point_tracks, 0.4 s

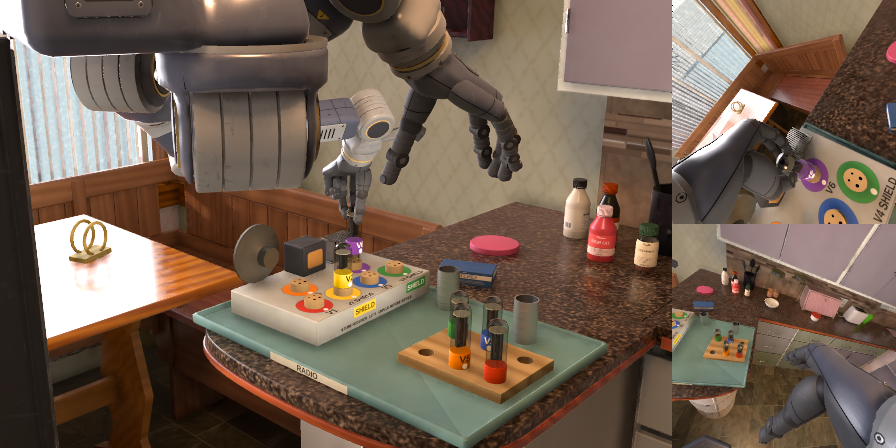R 107 -58 827, -10 85 52, 91 -14 39, 96, tips 15 -12 123, 21 106 124, 4 106 125, -13 107 122, -28 104 102. L 33 -20 1539, -1 96 29, 33 28 -90, 22, tips 15 -27 124, 24 -65 125, 6 -63 125, -10 -42 56, -22 -41 51. Base. Camera 603, 0 -95 -30
0: (461.2, 53.3, 0.765)
1: (390.1, 172.4, 0.805)
2: (487.8, 159.7, 0.850)
3: (0.015, -0.012, 0.123)
4: (0.021, 0.106, 0.124)
5: (0.004, 0.106, 0.125)
6: (-0.013, 0.107, 0.122)
7: (-0.028, 0.104, 0.102)
10: (353.6, 150.6, 1.504)
11: (356.6, 215.7, 1.520)
12: (348.6, 209.7, 1.558)
13: (0.015, -0.027, 0.124)
14: (0.024, -0.065, 0.125)
15: (0.006, -0.063, 0.125)
16: (-0.010, -0.042, 0.056)
17: (-0.022, -0.041, 0.051)
base: (0.000, 0.000, 0.000)

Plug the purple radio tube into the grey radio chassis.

0: (460.9, 53.2, 0.765)
1: (389.9, 172.3, 0.805)
2: (487.6, 159.6, 0.850)
10: (353.1, 152.0, 1.501)
11: (354.9, 216.0, 1.525)
12: (349.5, 212.0, 1.550)
13: (0.017, -0.046, 0.118)
14: (0.022, -0.054, 0.122)
15: (0.006, -0.054, 0.121)
16: (-0.011, -0.042, 0.056)
17: (-0.021, -0.041, 0.052)
